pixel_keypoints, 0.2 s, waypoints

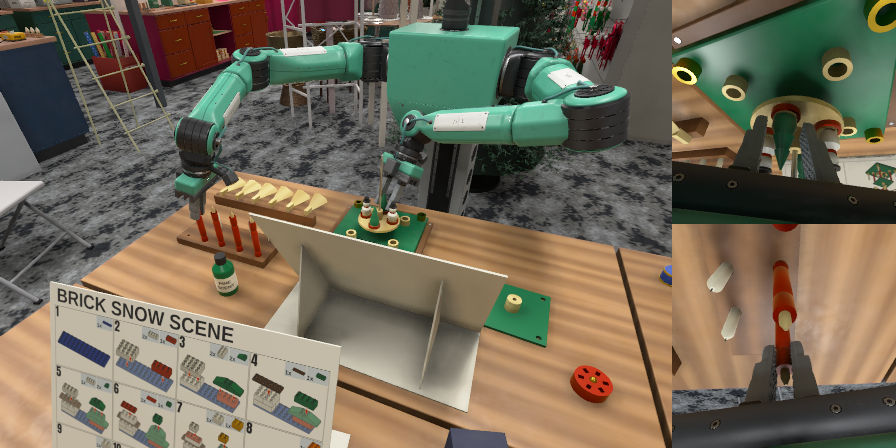R -343 -29 926, -22 76 61, -24 57 -79, 14. L 128 -55 985, -38 89 26, 59 44 -67, 33. Base. Camera 606, -3 -82 -57

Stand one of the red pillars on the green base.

R361418498363476492359483504 L566403500 B500500500
